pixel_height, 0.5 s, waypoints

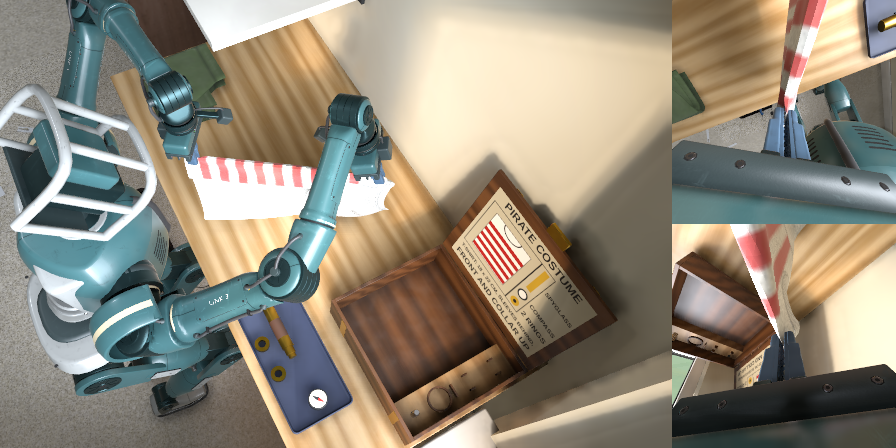R 139 976 587, 34 94 -4, 11 1 99, 4. L -247 999 635, 1 100 0, -12 1 -99, 3. Base. Camera 1284, 5 90 44, 100 -5 0

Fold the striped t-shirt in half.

R362187331502522506496 L182139306501522501497
